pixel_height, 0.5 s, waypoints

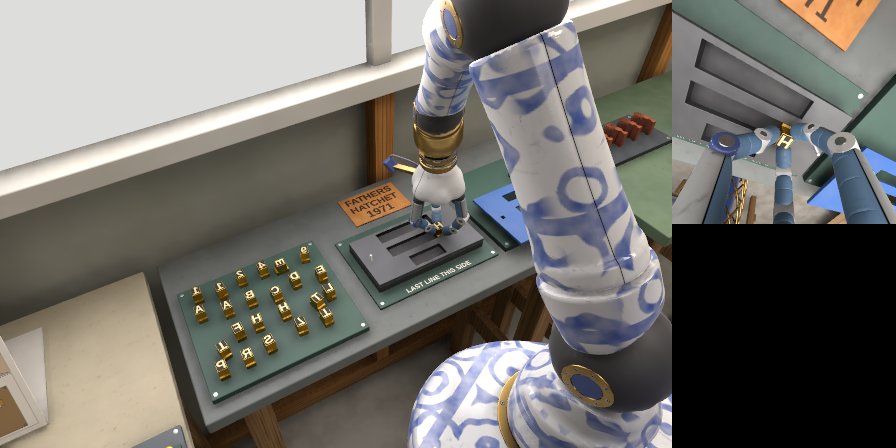R 147 631 637, 8 100 4, 89 -9 45, 15, tips 0 -13 145, 15 8 147, -15 8 147. Base. Camera 665, -4 69 72, 100 6 0

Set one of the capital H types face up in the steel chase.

R437225032500500500509t500495500i505503500m495503500 B500500500
